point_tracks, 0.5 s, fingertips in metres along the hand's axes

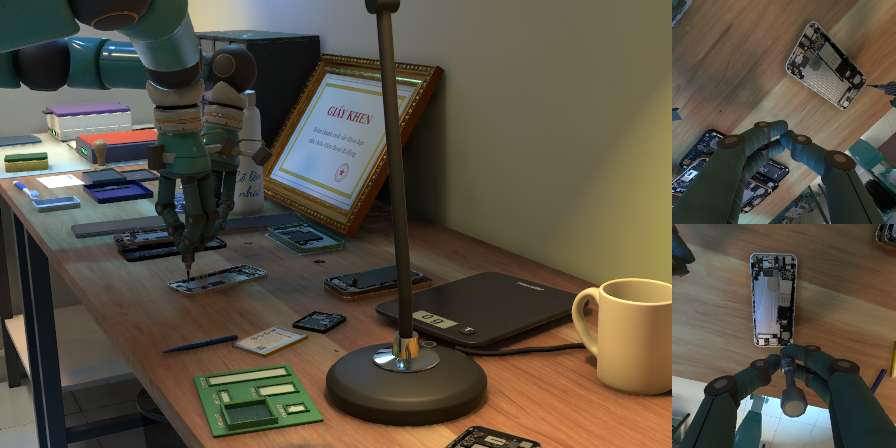R -197 22 1219, 3 97 25, 71 16 -69, 4, tips 0 -11 145, 12 10 146, -12 11 146. L -194 4 1367, -18 98 1, -34 -5 -94, 0, tips 0 4 144, 12 -4 146, -12 -5 146. Base. Camera 391, -2 -97 -25
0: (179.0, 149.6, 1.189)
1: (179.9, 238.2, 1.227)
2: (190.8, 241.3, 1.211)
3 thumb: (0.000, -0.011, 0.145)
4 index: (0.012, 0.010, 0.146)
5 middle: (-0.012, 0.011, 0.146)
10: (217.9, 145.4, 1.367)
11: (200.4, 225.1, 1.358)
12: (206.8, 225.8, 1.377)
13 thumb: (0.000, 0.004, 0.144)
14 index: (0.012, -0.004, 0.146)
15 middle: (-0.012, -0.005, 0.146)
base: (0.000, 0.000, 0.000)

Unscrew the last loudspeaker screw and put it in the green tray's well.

0: (182.3, 155.8, 1.188)
1: (185.7, 244.2, 1.226)
2: (191.5, 247.5, 1.209)
3 thumb: (0.000, 0.010, 0.134)
4 index: (0.012, -0.006, 0.139)
5 middle: (-0.012, -0.006, 0.138)
10: (217.9, 144.8, 1.366)
11: (200.5, 224.6, 1.358)
12: (206.9, 225.3, 1.377)
13 thumb: (0.000, 0.003, 0.144)
14 index: (0.012, -0.002, 0.146)
15 middle: (-0.012, -0.004, 0.145)
